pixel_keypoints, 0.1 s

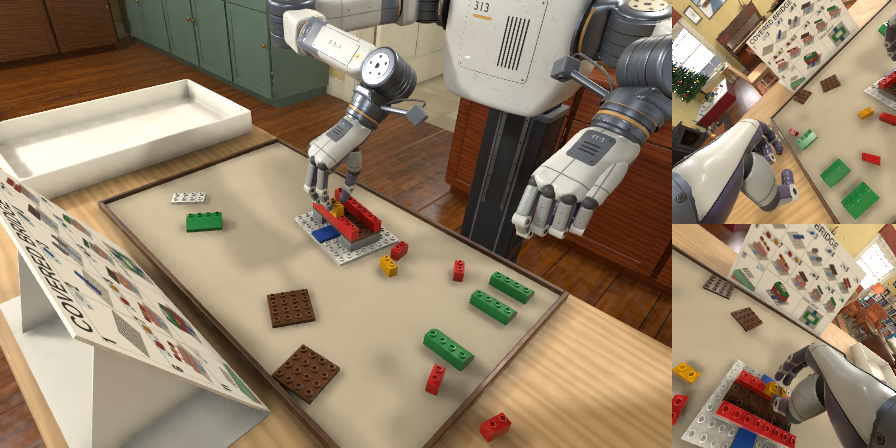R -3 -44 792, -4 81 59, -86 28 -44, 20, tips 15 27 124, 24 62 126, 7 62 125, -10 43 56, -22 42 51. L 257 11 572, -3 81 59, 83 -30 46, 15, tips 17 -26 106, 17 -68 108, 6 -43 74, -10 -40 66, -22 -39 59. Base. Camera 519, 3 -81 -59

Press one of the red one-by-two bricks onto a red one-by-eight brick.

R501350485506445485489452488t500502501i500502500m500501501r500498504l500499504 L734382500712505502693519498t500500500i500500500m500500500r500499500l500500500 B500500500
